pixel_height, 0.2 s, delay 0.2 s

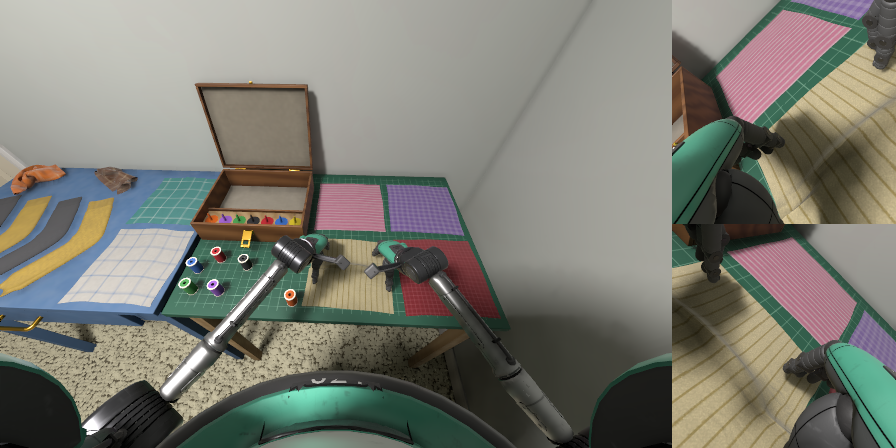R 133 580 321, -4 100 0, -20 0 98, 96, tips 15 -12 123, 21 102 126, 4 107 126, -13 107 121, -28 103 103. L -45 579 342, 3 100 -1, -23 0 -97, 96, tips 15 12 123, 21 -103 125, 4 -106 126, -13 -107 122, -28 -103 103. Base. Head 0 48. Camera 612, 0 76 65, 100 0 0

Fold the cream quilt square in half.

R381268031499500500500t500500500i500504498m500500500r500500500l500502499 L320262032t500500500i500497499m500500500r500500500l500498499 B500500500
